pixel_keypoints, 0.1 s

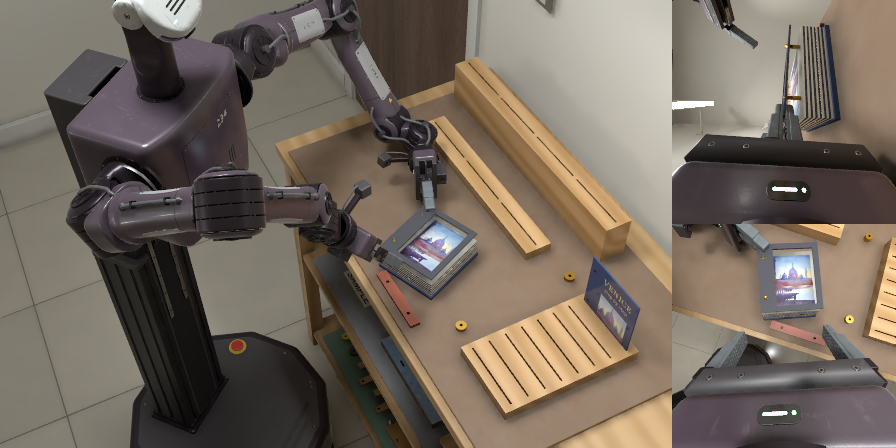R 70 47 1760, 49 27 83, 72 42 -56, 110. L 198 -34 1923, 4 76 -64, 9 64 76, 2. Base. Camera 1498, -6 -67 -74

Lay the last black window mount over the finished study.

R505511500 L586412499592480500592473502 B500500500
